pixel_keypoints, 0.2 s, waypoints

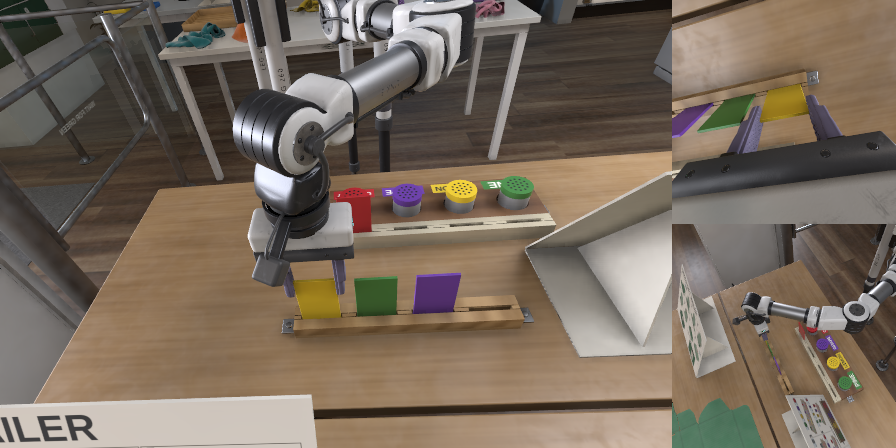R -28 80 474, 9 72 69, -100 7 6, 55. Base. Camera 478, -9 -72 -68

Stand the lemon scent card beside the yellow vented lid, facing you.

R460472467499574475453578473 B500500500
